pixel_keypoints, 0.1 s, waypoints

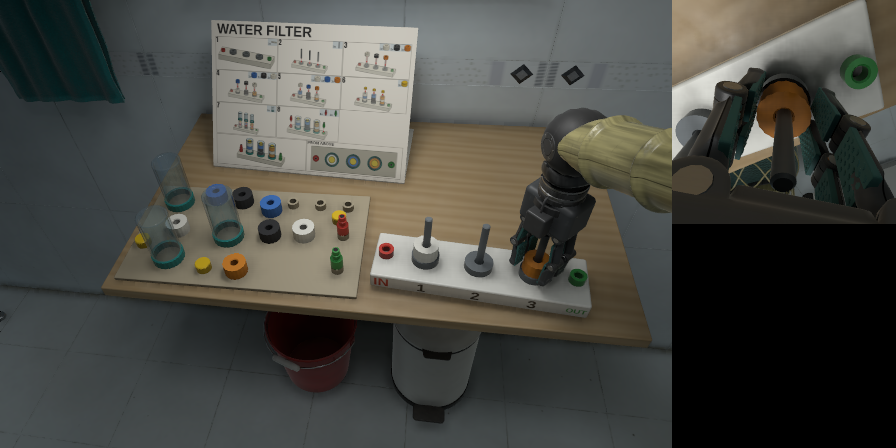R 321 57 828, 5 70 72, 60 55 -58, 42. Base. Camera 722, -6 -70 -72

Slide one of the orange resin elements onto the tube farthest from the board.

R718472501681533505719574497 B500500500
